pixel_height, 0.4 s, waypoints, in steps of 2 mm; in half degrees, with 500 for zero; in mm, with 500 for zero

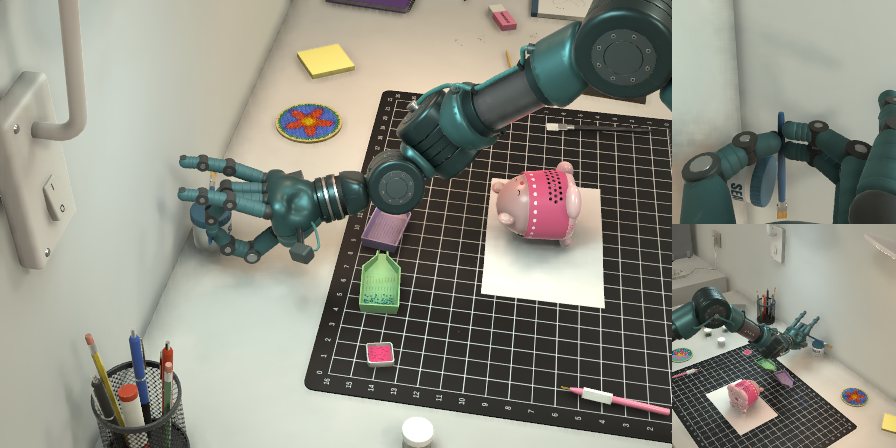R -161 865 976, -96 24 -11, -24 -97 2, 1, tips 0 -12 128, 35 88 140, 12 6 131, -12 6 131, -35 88 140. Camera 1741, 0 66 75, 100 0 0

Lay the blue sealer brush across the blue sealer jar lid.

R209233434501500500499t500502498i500500500m500499498r500498499l500500500
